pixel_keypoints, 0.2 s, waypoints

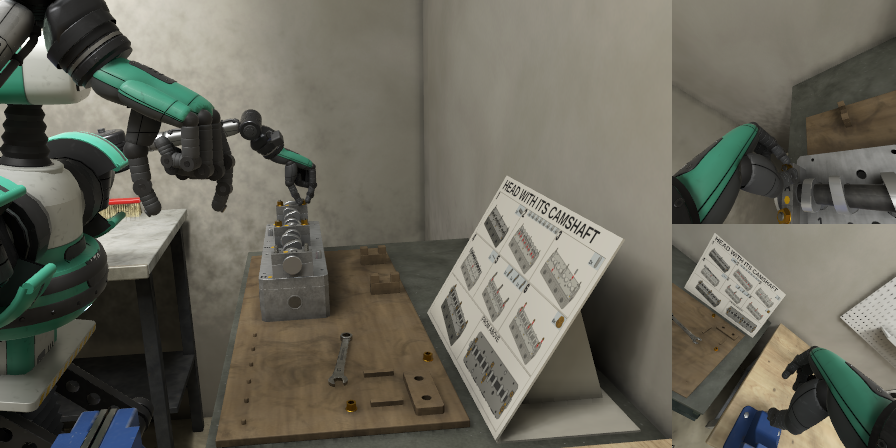R -144 -23 604, 5 97 25, 100 -6 6, 30, tips 15 16 125, 15 78 126, 6 44 74, -10 40 66, -22 39 59. L -80 -61 1538, 9 96 28, -87 21 -45, 1, tips 20 -35 124, 16 -58 125, 6 -45 63, -10 -42 56, -22 -42 51. Base. Camera 1341, -5 -97 -26

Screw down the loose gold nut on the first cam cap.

R336269501321464501378459501t500500500m500500500r500500500l500500500 L460388501463460503468459500t499499500i500501499m500500500r500500500l500500500 B500500500
